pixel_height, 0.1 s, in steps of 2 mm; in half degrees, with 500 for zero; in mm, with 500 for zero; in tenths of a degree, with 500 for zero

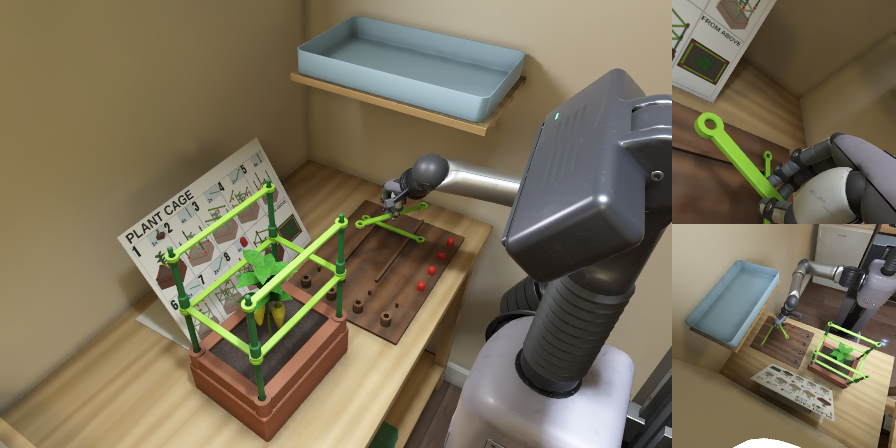R 136 725 888, -1 100 2, -41 -2 91, 6, tips 13 30 104, 19 49 106, 4 49 105, -8 29 53. Base. Camera 1657, 1 65 76, 100 -1 0

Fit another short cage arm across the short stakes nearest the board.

R388214479500476500494t503523490i498487495m500490495r500500500
